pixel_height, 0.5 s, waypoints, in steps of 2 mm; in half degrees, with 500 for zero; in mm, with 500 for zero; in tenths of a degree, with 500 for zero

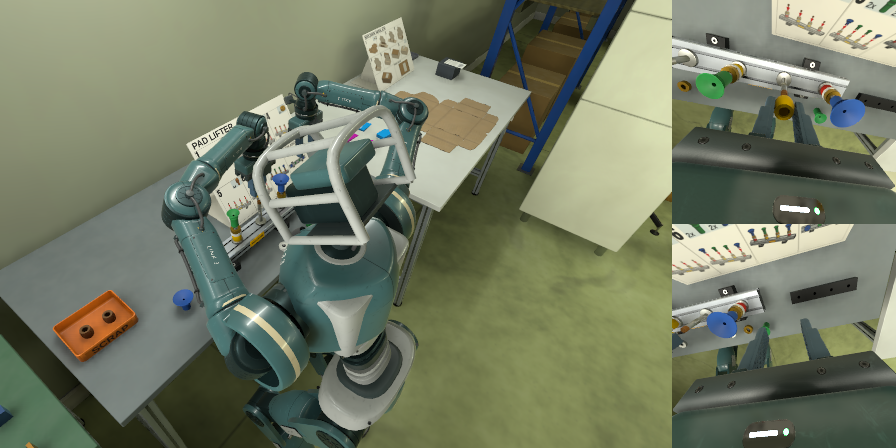R -48 693 1014, 0 100 0, 57 0 82, 46. L -175 725 847, 0 100 0, 58 0 81, 25. Base. Camera 1734, 5 71 70, 100 -7 0

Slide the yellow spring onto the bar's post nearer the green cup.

R304149521 L258196490500500500475 B500500500
